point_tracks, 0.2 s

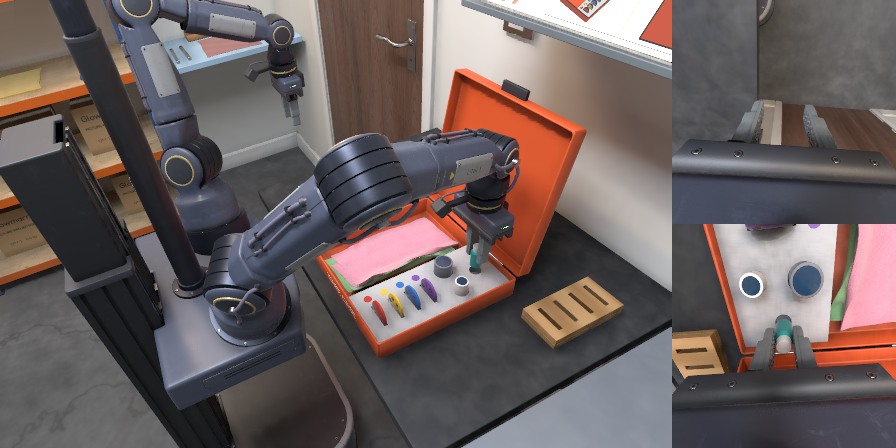R 272 55 889, 10 75 65, -43 -56 71, 20. L -117 -288 1239, 10 75 65, -43 -56 71, 47. Base. Camera 725, -10 -75 -65
0: (482.7, 202.7, 0.811)
1: (483.1, 258.0, 0.874)
2: (469.6, 245.4, 0.903)
10: (283.3, 72.4, 1.161)
11: (286.8, 110.8, 1.263)
12: (295.8, 120.6, 1.215)
base: (0.000, 0.000, 0.000)

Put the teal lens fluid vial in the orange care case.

0: (482.4, 207.1, 0.817)
1: (479.6, 258.3, 0.888)
2: (472.8, 251.9, 0.903)
10: (283.3, 72.5, 1.161)
11: (286.8, 110.8, 1.263)
12: (295.8, 120.6, 1.215)
